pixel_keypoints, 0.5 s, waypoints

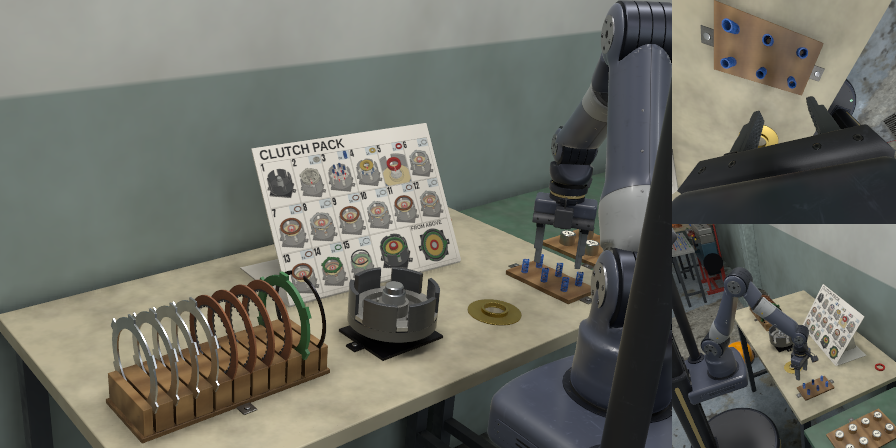R 423 66 1647, -4 93 36, 95 15 -27, 64. Base. Camera 749, 5 -93 -38

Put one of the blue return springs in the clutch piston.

R740471512709551515753563512
